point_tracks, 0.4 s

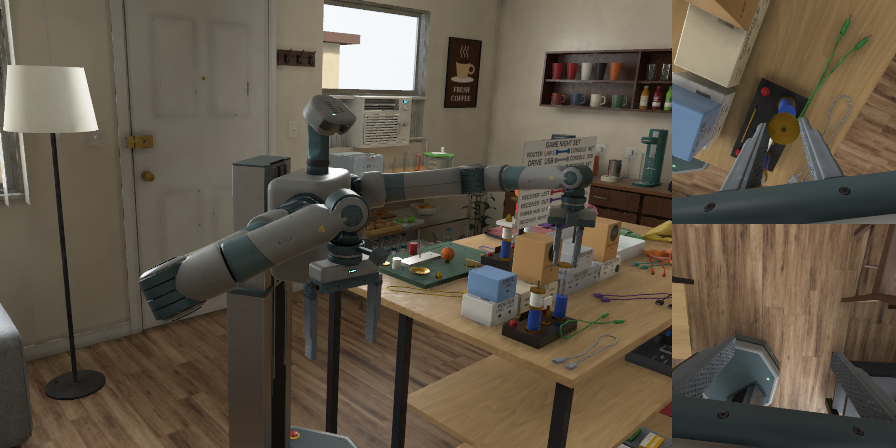R 12 227 1068, -3 97 24, -82 11 -56, 128. L 688 114 1686, -3 97 24, 96 10 -27, 41. Base. Camera 712, 3 -97 -24
0: (343.2, 282.5, 1.040)
1: (371.6, 333.4, 1.110)
2: (308.2, 351.4, 1.027)
10: (569.2, 222.4, 1.657)
11: (574.6, 262.3, 1.677)
12: (553.0, 259.9, 1.694)
base: (0.000, 0.000, 0.000)

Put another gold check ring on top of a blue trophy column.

0: (343.2, 282.5, 1.040)
1: (371.5, 333.4, 1.110)
2: (308.1, 351.3, 1.027)
10: (569.8, 230.4, 1.653)
11: (574.0, 270.1, 1.675)
12: (555.2, 268.0, 1.690)
